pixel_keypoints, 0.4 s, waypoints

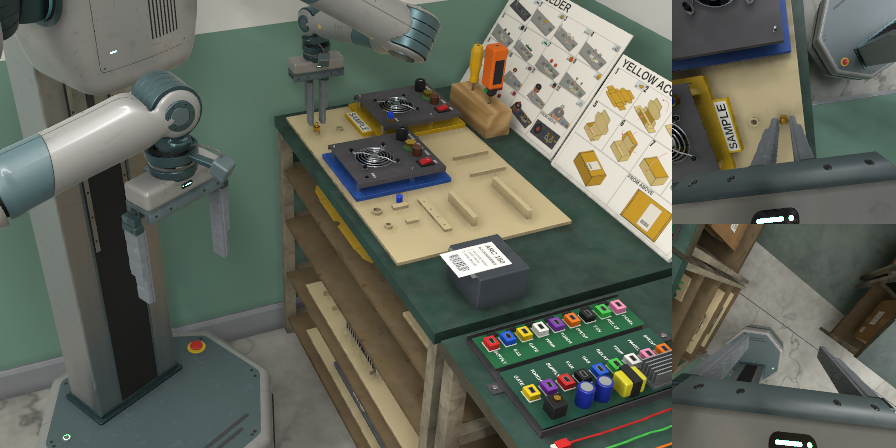R -214 64 1186, -1 82 57, -64 43 -63, 128. L -49 -265 2102, -1 82 57, -93 20 -31, 20. Base. Camera 1027, 1 -82 -57

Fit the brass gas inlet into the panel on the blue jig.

R341460500 L479280502472348502487344502 B500500500
